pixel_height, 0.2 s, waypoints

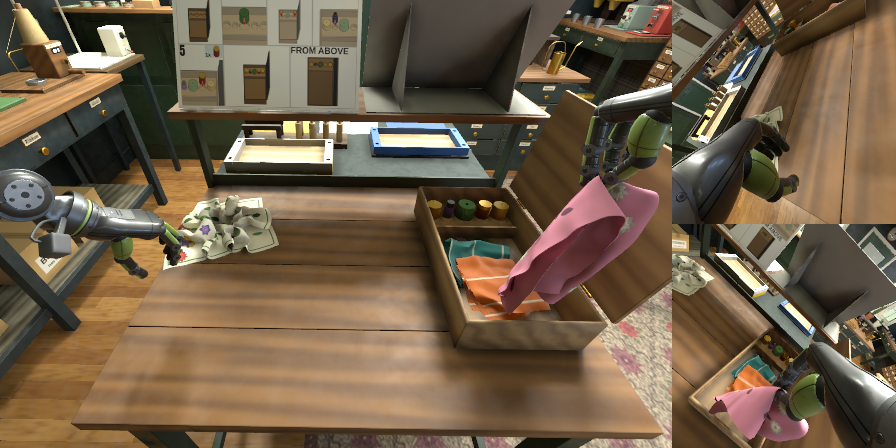R 335 210 344, -1 100 1, -17 -1 99, 0, tips 13 33 123, 21 47 125, 7 48 126, -13 47 122, -28 49 109. L -325 429 388, 0 100 1, -75 0 -66, 36, tips 15 -21 124, 21 -72 125, 4 -72 125, -13 -73 122, -28 -74 109. Base. Head 0 40. Camera 538, 1 65 76, 100 -1 0

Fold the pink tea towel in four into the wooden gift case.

R592177328t505527489i498485492m498491495r500500500l500500500 L156264109500500500499t500500500i500500500m500500500r499500500l500500500 B500500500
